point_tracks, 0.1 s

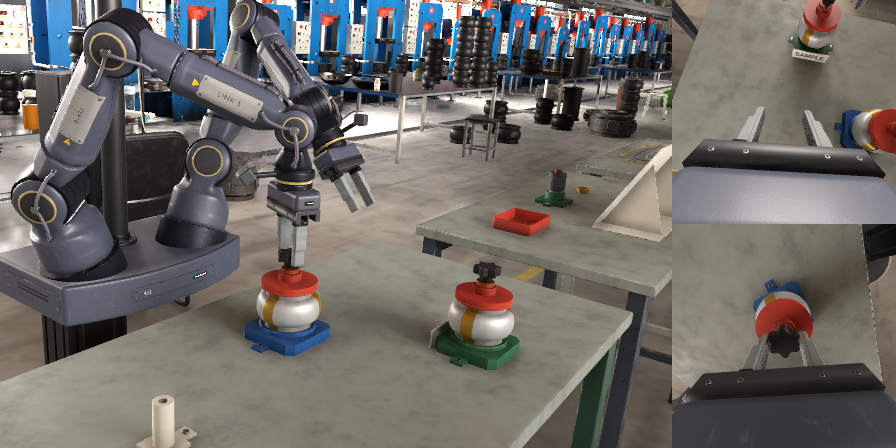R -79 53 1187, -6 96 28, -52 -27 81, 42. L 52 -44 1386, 47 88 -6, -51 22 -83, 55. Base. Camera 554, 6 -96 -29
0: (292.7, 186.5, 1.152)
1: (298.0, 258.7, 1.162)
2: (281.7, 247.8, 1.212)
10: (332.8, 150.2, 1.393)
11: (351.3, 205.1, 1.355)
12: (368.9, 198.1, 1.417)
base: (0.000, 0.000, 0.000)

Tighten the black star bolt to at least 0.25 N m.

0: (292.9, 186.8, 1.153)
1: (291.9, 260.7, 1.152)
2: (287.6, 246.4, 1.222)
10: (332.9, 150.2, 1.393)
11: (351.3, 205.1, 1.355)
12: (368.9, 198.2, 1.417)
